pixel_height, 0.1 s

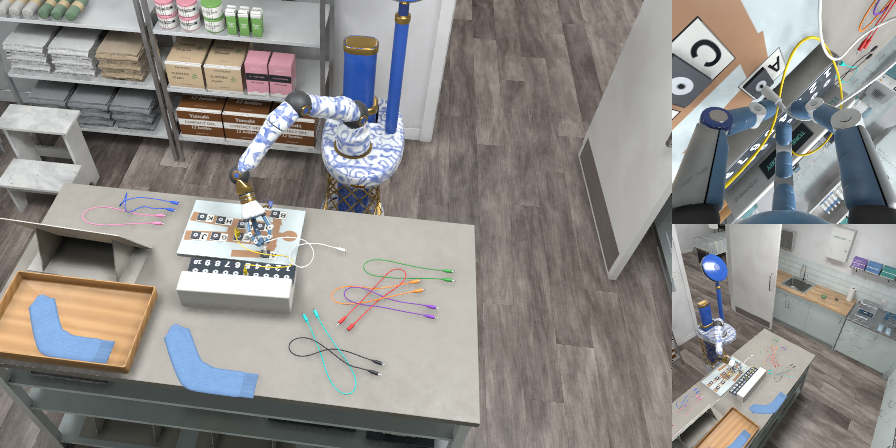R -240 1714 1365, 33 67 -66, 25 -74 -62, 18, tips 0 -18 146, 14 9 146, -15 8 146. Base. Camera 1796, 1 76 65, 100 -1 0

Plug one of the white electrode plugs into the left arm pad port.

R262243073501498503486t500504499i496497498m504497498 B500500500
